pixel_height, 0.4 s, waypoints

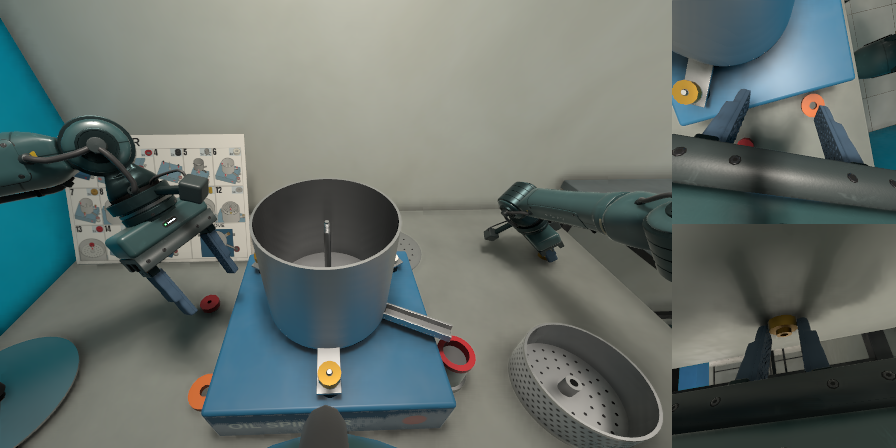R 521 470 489, 66 75 4, -5 0 100, 29. L -182 310 254, 38 91 -18, -43 0 -91, 70. Base. Head -2 38. Camera 489, 0 62 79, 100 0 0

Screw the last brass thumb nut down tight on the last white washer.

R545247036500502537489 L208283179 B500500500 E500500
